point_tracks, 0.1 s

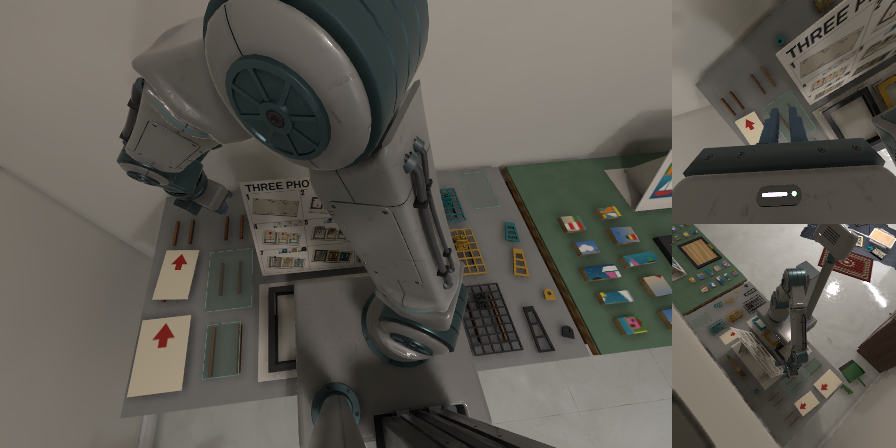R -261 -39 613, 1 27 96, 92 39 -11, 14. Base. Head -6 62. Camera 796, 0 -47 -88
0: (189.8, 183.5, 0.498)
1: (210.9, 202.5, 0.615)
2: (224.0, 208.2, 0.611)
base: (0.000, 0.000, 0.000)
head: (-0.103, 1.083)

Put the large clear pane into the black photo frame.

0: (171.8, 209.3, 0.529)
1: (203.7, 224.4, 0.647)
2: (215.9, 227.3, 0.639)
